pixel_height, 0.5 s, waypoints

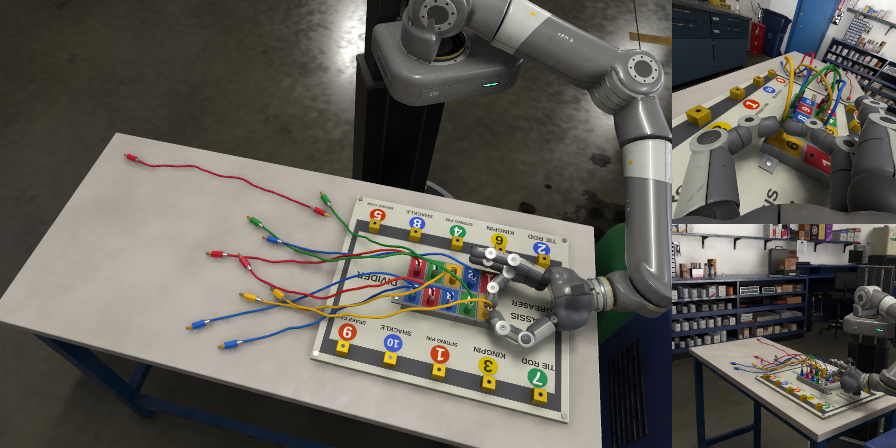R 278 850 394, -98 20 -5, -9 -24 97, 3, tips 0 -17 160, 30 100 174, 0 9 160, -30 103 173. Base. Camera 919, 0 83 56, 100 0 0

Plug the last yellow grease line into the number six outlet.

R497302079501500499523t500493497i500525483m500515500r500521485 B500500500
